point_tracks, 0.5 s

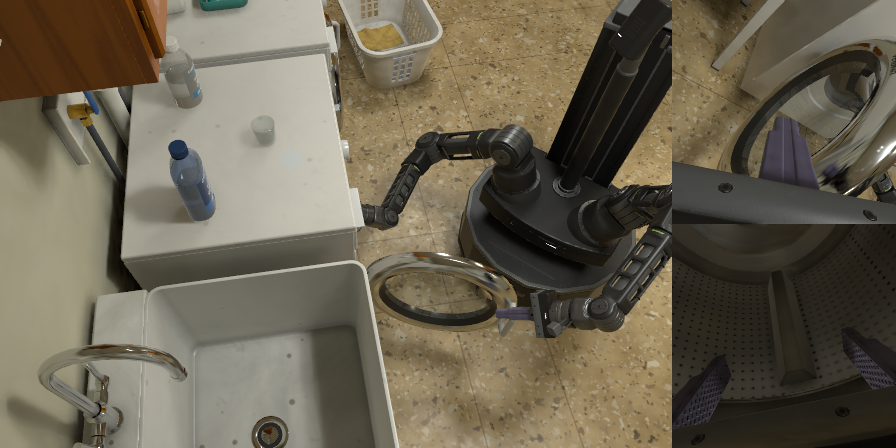R -55 -62 1785, -85 -18 -50, 14 84 -53, 110. L 434 234 1512, -71 10 69, -16 -99 -2, 0. Camera 2002, -4 -53 -85
0: (349.5, 210.2, 1.845)
1: (314.6, 186.1, 1.820)
2: (319.6, 220.4, 1.751)
10: (545.2, 312.8, 1.429)
11: (500.4, 308.7, 1.512)
12: (501.5, 316.2, 1.512)

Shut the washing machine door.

0: (378.8, 207.0, 1.853)
1: (342.9, 184.8, 1.834)
2: (349.0, 218.9, 1.766)
10: (531.3, 308.5, 1.440)
11: (486.9, 302.9, 1.521)
12: (487.6, 310.4, 1.521)
